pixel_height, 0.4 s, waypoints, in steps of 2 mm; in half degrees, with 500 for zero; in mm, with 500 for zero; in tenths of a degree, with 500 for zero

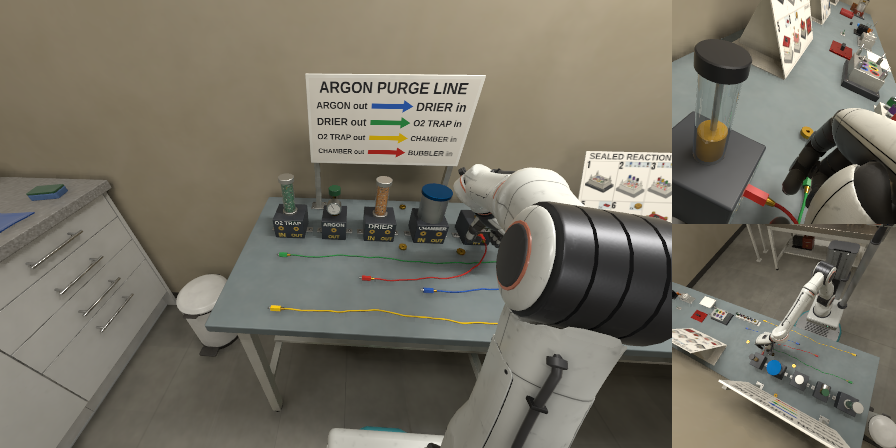R 467 537 590, 1 97 24, 100 0 -5, 13, tips 23 42 155, 25 90 157, 9 62 94, -14 60 83, -31 58 75. Base. Camera 1442, 0 62 79, 100 0 0

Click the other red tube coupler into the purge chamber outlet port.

R477243465501469501511t501493500i499508500m499500510r500498511l501497507 B500500500
